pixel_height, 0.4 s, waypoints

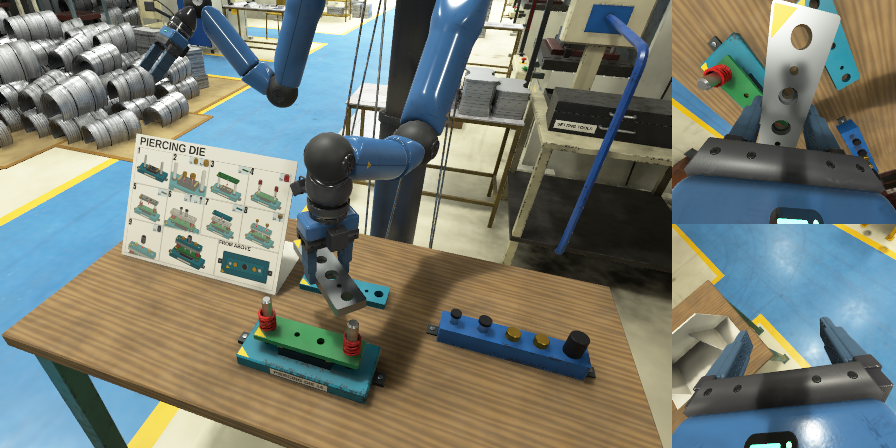R -507 297 1159, -58 70 -43, -60 0 80, 94. L -4 484 546, 0 100 0, 90 0 44, 56. Base. Camera 650, 1 57 82, 100 -3 0

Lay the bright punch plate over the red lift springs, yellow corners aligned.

R151068353500500500500 L310292164500425501490 B500500500
